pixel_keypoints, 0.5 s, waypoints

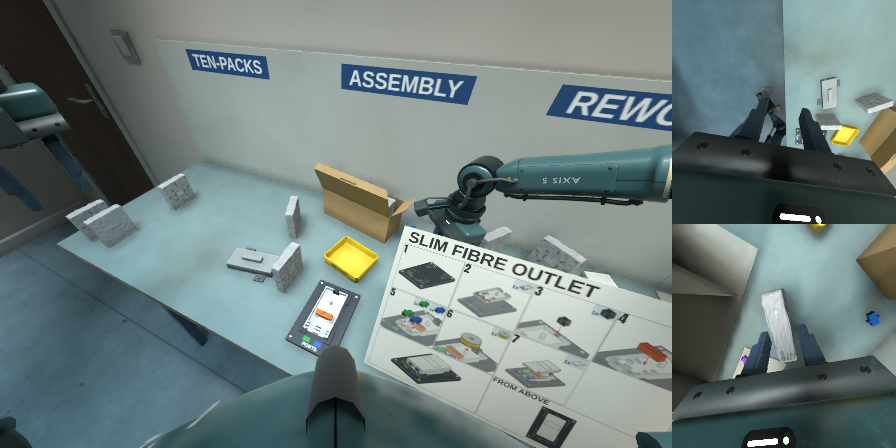R 238 71 572, -9 74 66, -25 -66 71, 38. L -382 -46 339, 1 73 69, 64 -53 56, 45. Base. Head 0 43. Camera 523, 0 -73 -68

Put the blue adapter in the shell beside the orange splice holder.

R624477479611554477595522487 L139309500 B500500500
